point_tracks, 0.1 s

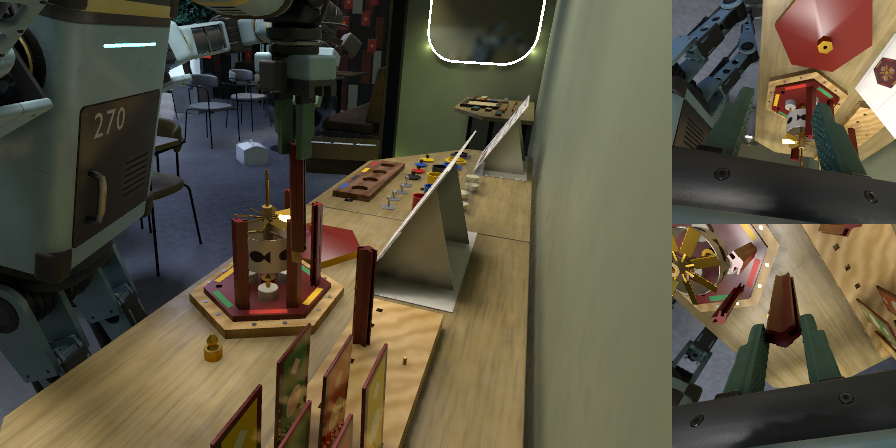R -57 -105 652, -3 93 37, 70 28 -66, 28. L -71 -295 1132, -21 98 -3, 91 18 -37, 50. Base. Camera 468, 4 -93 -37
0: (293.1, 53.5, 0.608)
1: (282.3, 143.4, 0.668)
2: (305.0, 149.6, 0.636)
10: (315.4, 50.1, 1.135)
11: (318.2, 100.3, 1.119)
12: (292.0, 97.8, 1.145)
base: (0.000, 0.000, 0.000)

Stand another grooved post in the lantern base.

0: (272.4, 28.2, 0.638)
1: (270.5, 117.4, 0.691)
2: (277.1, 119.6, 0.675)
10: (315.4, 50.2, 1.135)
11: (318.3, 100.3, 1.119)
12: (292.0, 97.8, 1.145)
